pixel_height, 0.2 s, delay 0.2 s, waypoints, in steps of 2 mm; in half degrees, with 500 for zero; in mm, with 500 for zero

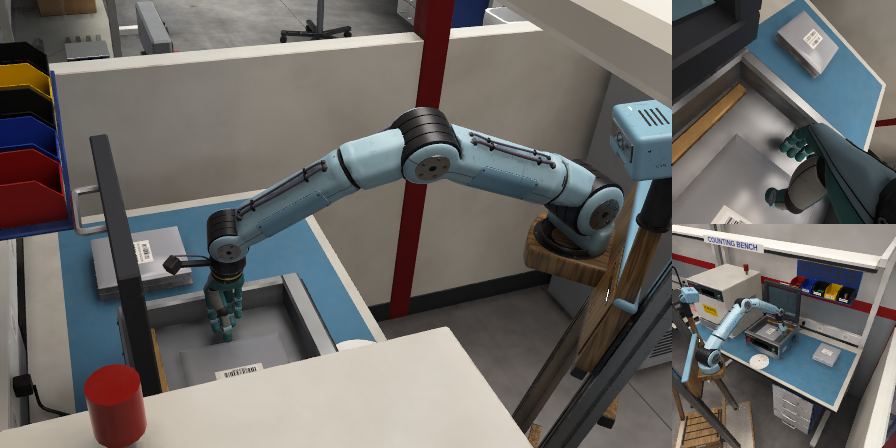R -170 993 1021, 17 90 -40, -35 44 83, 54, tips 15 12 125, 21 82 125, 4 81 125, -12 82 122, -28 84 109. Camera 2016, 3 58 81, 100 -5 0

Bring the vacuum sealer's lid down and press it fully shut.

R220291565527474519494t501503500i500498500m500500500r500499500l500499500
